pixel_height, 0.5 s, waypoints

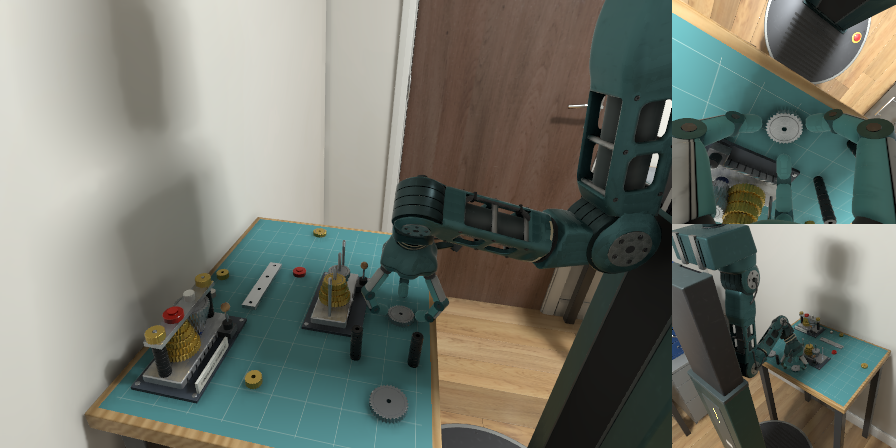R 128 438 517, 0 100 0, -20 0 -98, 56, tips 0 -36 142, 31 18 142, -31 18 141. Base. Camera 461, 1 47 88, 100 -3 0

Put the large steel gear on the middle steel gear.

R400316002500500500501t500501500i499500499m500500500 B500500500
